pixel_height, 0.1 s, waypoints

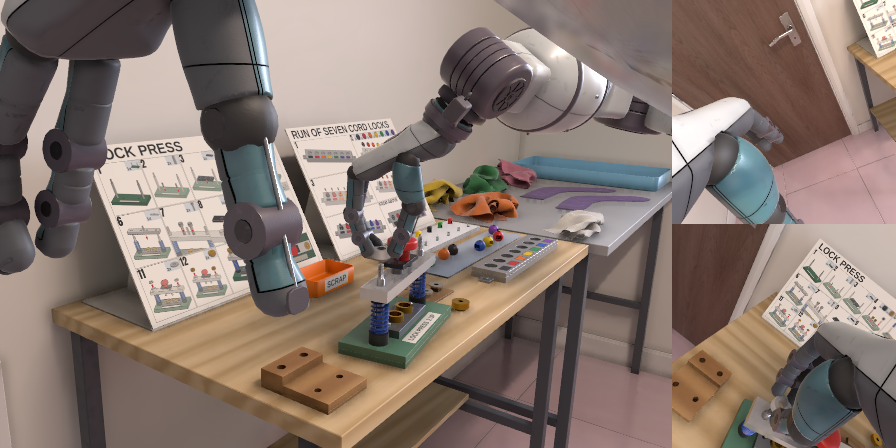R 66 223 791, 0 100 0, -88 0 47, 13, tips 22 41 153, 33 75 155, 9 74 154. L -86 81 269, 0 100 0, 88 0 -47, 119, tips 22 14 152, 30 -130 154, 6 -130 154. Base. Camera 387, 0 24 97, 100 -2 0

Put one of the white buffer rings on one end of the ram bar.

R381251150500500500487t501508498i499495499m500498499 L144249306 B500500500
